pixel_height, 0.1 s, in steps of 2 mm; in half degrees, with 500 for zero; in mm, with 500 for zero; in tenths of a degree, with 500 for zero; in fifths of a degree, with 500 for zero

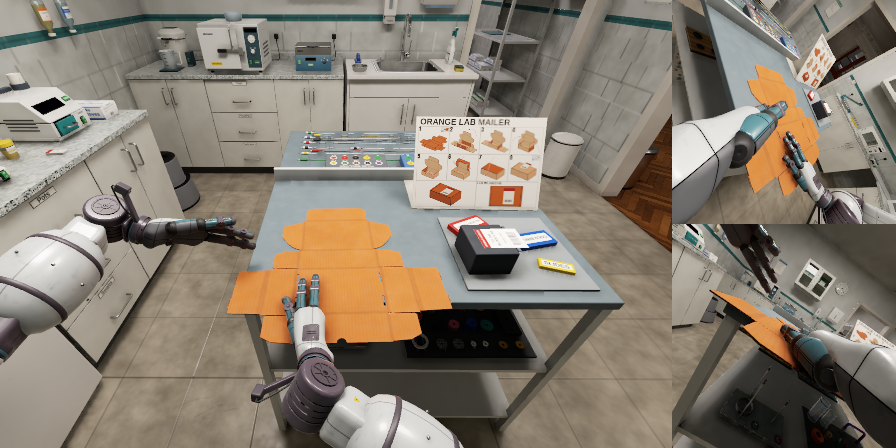R -64 674 427, -1 89 45, -3 -45 89, 36, tips 73 128 91, 38 178 118, 6 190 125. L -268 480 491, 75 19 -64, -53 -40 -75, 35, tips 73 -128 92, 37 -177 119, 6 -190 126. Base. Head 0 38. Camera 1457, 0 62 79, 100 0 0

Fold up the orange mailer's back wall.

R309334389498500500498t501499501i500499501m501496505 L216239500459491486499t500500500i500500500m500501500 B500500500
